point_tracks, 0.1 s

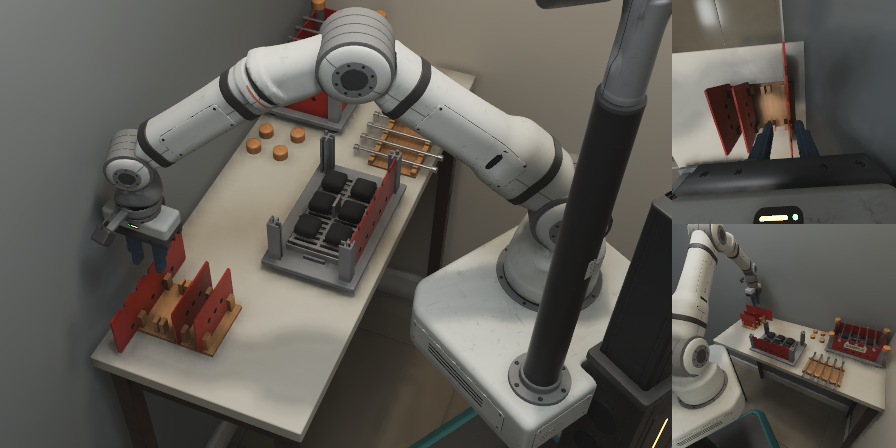R -300 58 1501, -4 67 74, -92 -30 23, 31. Base. Camera 1271, 0 -68 -73
0: (139.4, 208.2, 1.412)
1: (162.3, 263.9, 1.495)
2: (134.4, 254.0, 1.507)
base: (0.000, 0.000, 0.000)

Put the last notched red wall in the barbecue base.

0: (140.1, 210.6, 1.416)
1: (162.9, 266.1, 1.499)
2: (135.1, 256.2, 1.511)
